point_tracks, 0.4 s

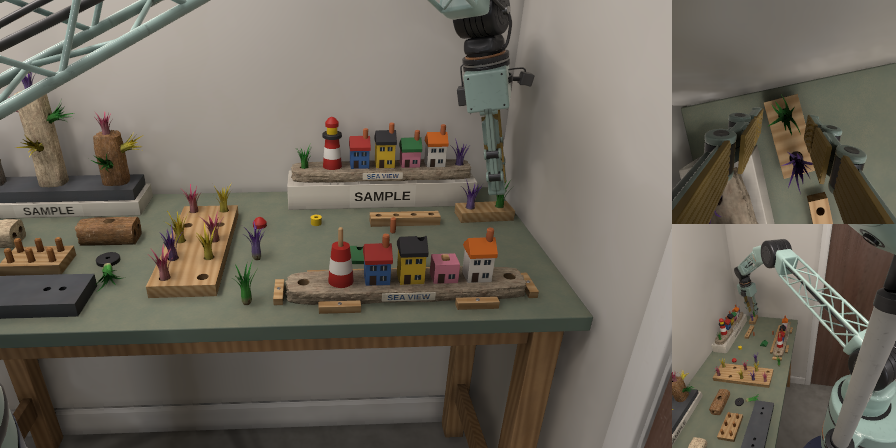R 347 -100 1169, 21 89 40, -30 45 -84, 54. Base. Camera 544, -1 -89 -46
0: (490.9, 123.2, 1.121)
1: (496.7, 170.6, 1.201)
2: (495.0, 183.5, 1.138)
base: (0.000, 0.000, 0.000)

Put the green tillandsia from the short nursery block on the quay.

0: (490.9, 123.1, 1.121)
1: (496.6, 171.9, 1.194)
2: (495.2, 182.1, 1.144)
